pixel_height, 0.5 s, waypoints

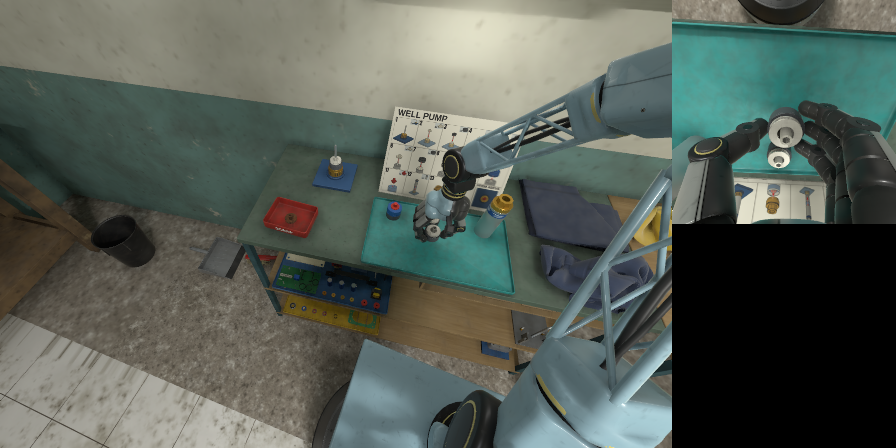R 305 718 501, 1 100 0, -97 0 24, 45, tips 0 -33 176, 30 27 177, 0 36 179, -30 27 177. Camera 792, 0 81 59, 100 0 0

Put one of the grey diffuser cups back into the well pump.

R402205119500500500486t500506499i500500500m500489498r500500500
